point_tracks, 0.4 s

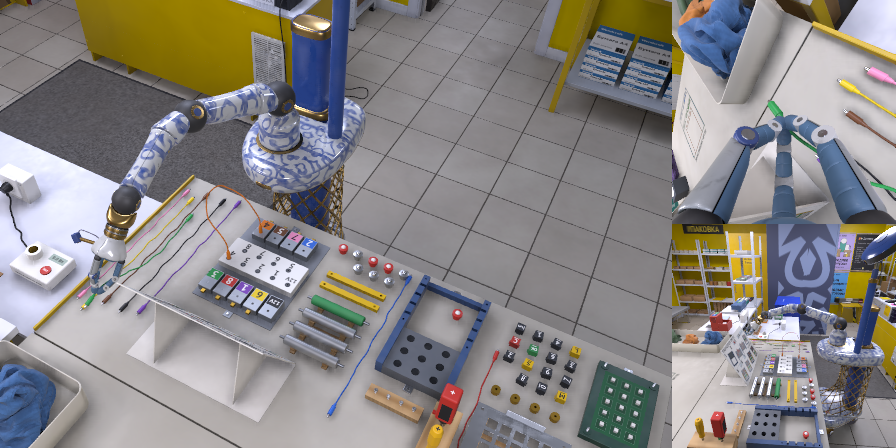R -641 171 1740, -35 93 12, 31 -1 95, 0, tips 0 -4 148, 6 4 149, -7 4 149. Base. Camera 2382, 4 -69 -72
0: (110.0, 245.3, 1.725)
1: (93.6, 286.9, 1.730)
2: (98.5, 286.2, 1.749)
3: (0.000, -0.004, 0.148)
4: (0.006, 0.004, 0.149)
5: (-0.007, 0.004, 0.149)
base: (0.000, 0.000, 0.000)

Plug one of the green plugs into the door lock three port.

0: (127.6, 226.6, 1.691)
1: (126.4, 271.2, 1.714)
2: (130.3, 267.0, 1.742)
3: (0.000, 0.012, 0.140)
4: (-0.012, -0.007, 0.137)
5: (0.012, -0.007, 0.137)
